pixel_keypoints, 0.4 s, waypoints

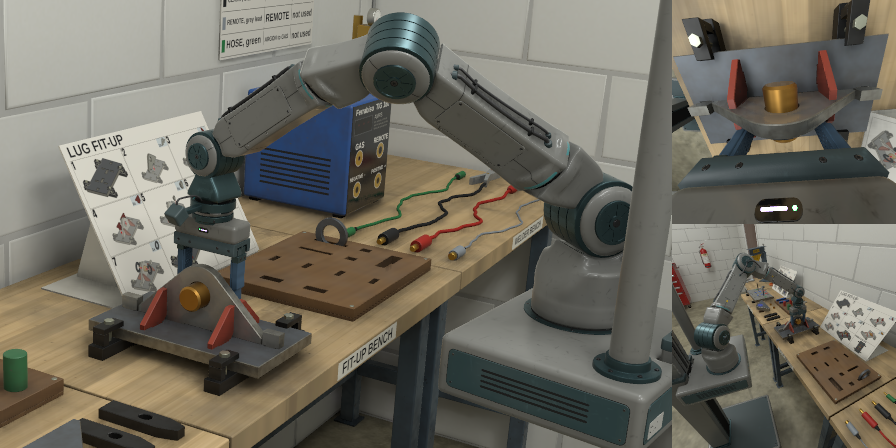R -197 105 1754, -7 95 29, -88 -19 43, 82. Base. Camera 1524, 6 -96 -29

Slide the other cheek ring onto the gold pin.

R408453549431566549379547548 B500500500
